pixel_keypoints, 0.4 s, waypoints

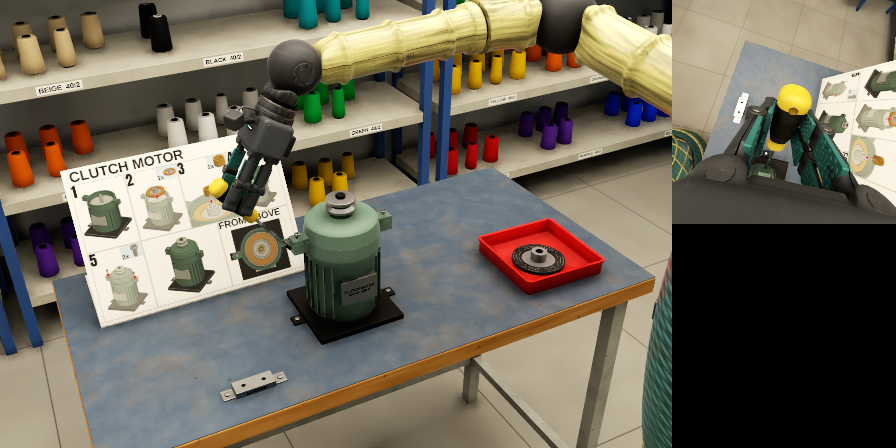R -164 -44 1226, -43 86 26, -42 -45 79, 31. Base. Camera 882, -3 -86 -52

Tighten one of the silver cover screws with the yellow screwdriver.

R433336491419442512415435493 B500500500
